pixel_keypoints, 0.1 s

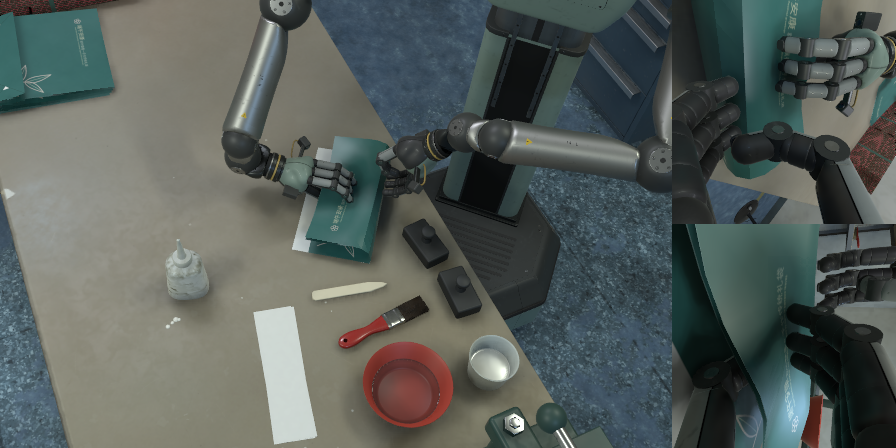R 21 -68 1706, 93 32 18, 32 -47 -82, 0, tips 0 -8 144, 23 11 147, 0 9 143, -23 12 147. L 86 -110 1664, -70 28 66, -68 -51 -52, 4, tips 0 -23 107, 23 -44 147, 0 -45 147, -23 -45 147. Camera 1425, 5 -55 -83

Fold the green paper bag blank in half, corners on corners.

R457425502508456502510449502t500507496i500498499m500488496r500498500 L573367503528395505534401503t500500500i500501500m500500500r500500500
